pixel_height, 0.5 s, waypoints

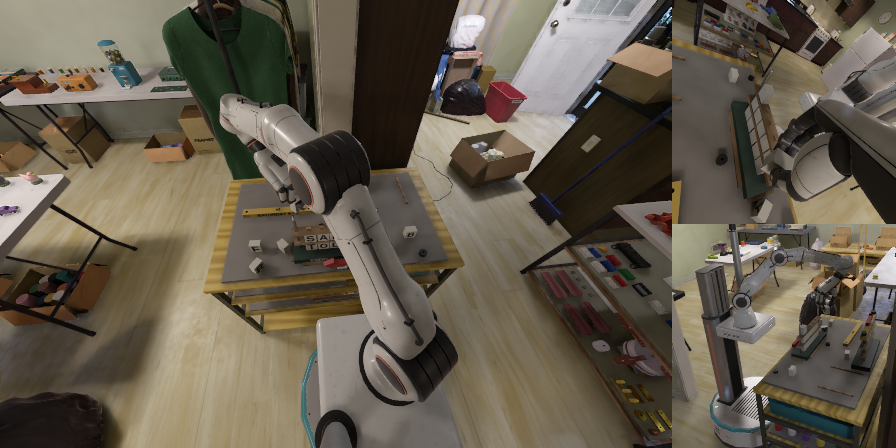R -132 552 516, 1 100 -4, 83 -3 -56, 21, tips 21 46 176, 33 89 178, 9 88 177, -14 60 80, -31 59 72. Base. Head -6 53. Camera 798, 0 80 60, 100 0 0

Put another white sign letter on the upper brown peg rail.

R323207248501569498485t502523492i498487496m499488495r500500500l501500501 B500500500
